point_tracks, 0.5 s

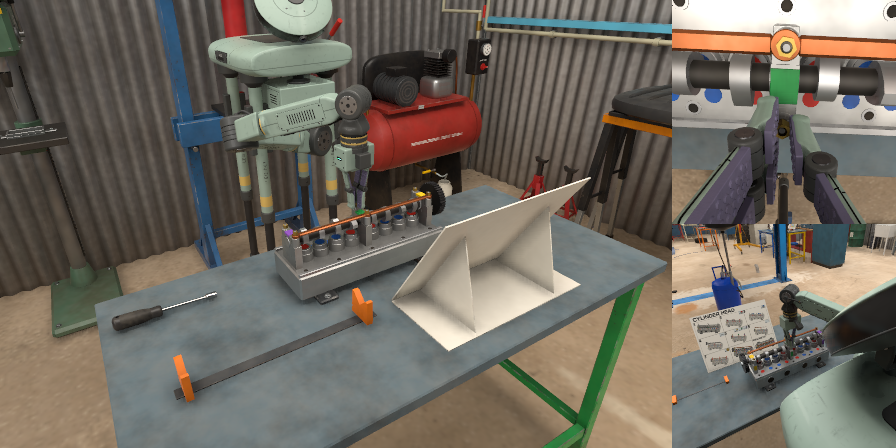R 47 -58 1127, 3 88 47, -84 28 -46, 7. Base. Camera 652, -3 -88 -47
0: (353.1, 154.2, 1.070)
1: (358.0, 198.4, 1.133)
2: (349.2, 201.1, 1.120)
base: (0.000, 0.000, 0.000)

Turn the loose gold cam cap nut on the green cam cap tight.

0: (353.2, 153.4, 1.069)
1: (358.9, 199.1, 1.125)
2: (348.3, 199.0, 1.127)
